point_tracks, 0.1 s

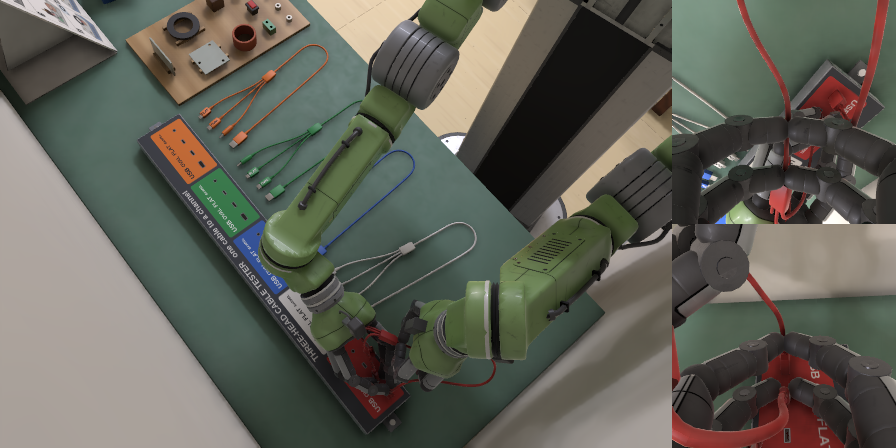R 68 233 900, 53 82 23, -78 58 -25, 0, tips 18 -6 147, 18 7 147, -18 10 146, -18 -10 146. L 108 176 857, -23 31 92, -28 89 -36, 0, tips 19 9 131, 18 -5 132, -18 -6 132, -18 8 132. Base. Camera 980, 6 -36 -93
0: (337.8, 316.1, 0.872)
1: (385.2, 374.3, 0.903)
2: (375.0, 382.9, 0.898)
3: (0.018, -0.006, 0.147)
4: (0.018, 0.007, 0.147)
5: (-0.018, 0.010, 0.146)
6: (-0.018, -0.010, 0.146)
10: (444.8, 335.6, 0.746)
11: (409.4, 353.6, 0.853)
12: (412.7, 340.0, 0.860)
13: (0.019, 0.009, 0.131)
14: (0.018, -0.005, 0.132)
15: (-0.018, -0.006, 0.132)
16: (-0.018, 0.008, 0.132)
base: (0.000, 0.000, 0.000)

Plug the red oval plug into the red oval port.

0: (338.0, 316.0, 0.872)
1: (385.3, 374.3, 0.903)
2: (375.1, 382.9, 0.898)
3: (0.018, 0.012, 0.137)
4: (0.018, -0.018, 0.132)
5: (-0.018, -0.015, 0.133)
6: (-0.018, 0.015, 0.132)
10: (444.9, 335.4, 0.746)
11: (409.4, 353.5, 0.853)
12: (412.7, 340.0, 0.860)
13: (0.019, 0.001, 0.126)
14: (0.018, 0.006, 0.124)
15: (-0.018, 0.006, 0.125)
16: (-0.018, -0.004, 0.125)
